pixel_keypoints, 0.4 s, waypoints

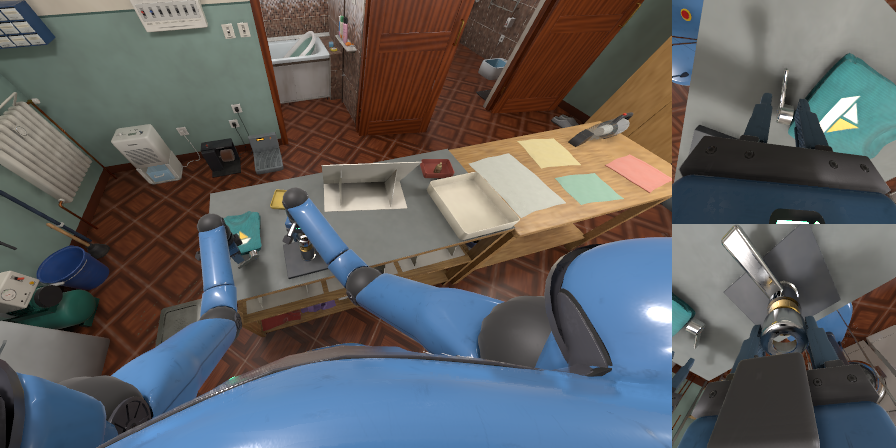R -120 55 852, 0 56 83, 99 13 -9, 54. L -391 128 891, 0 55 83, -57 -68 45, 32. Base. Camera 899, 0 -56 -83

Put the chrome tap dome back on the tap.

R464501538461525533476528535 L389524500 B500500500
